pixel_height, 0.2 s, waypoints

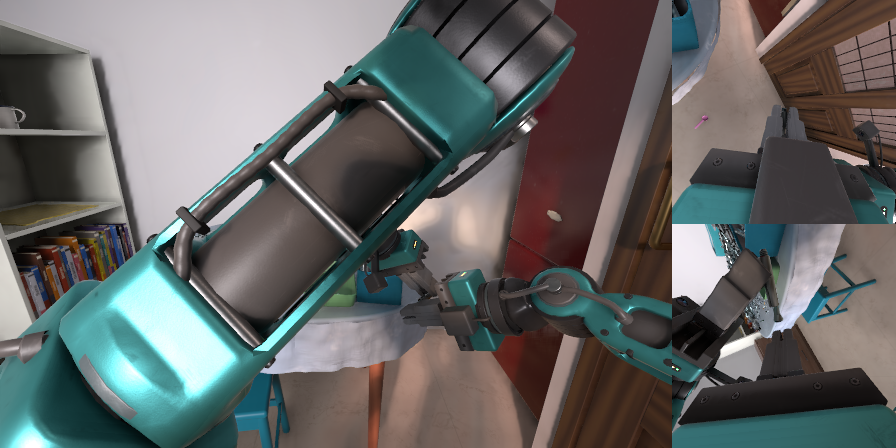R 123 273 392, -62 50 61, 36 87 -35, 2. L 169 265 460, 68 72 12, 62 -49 -61, 10. Camera 401, 0 29 96, 100 0 0

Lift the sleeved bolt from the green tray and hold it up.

R411313128500500500504 L428287137500500500498
